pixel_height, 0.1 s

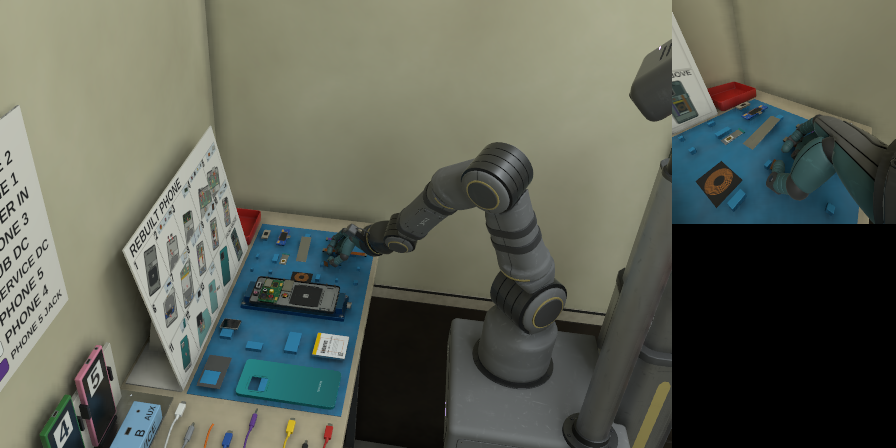R 8 912 1186, -66 74 -8, -8 4 100, 7, tips 14 26 90, 15 53 92, 5 37 62. Base. Camera 928, 2 57 82, 100 -3 0

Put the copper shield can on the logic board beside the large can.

R325260010499500499499t500500500i500500501m500500500 B500500500
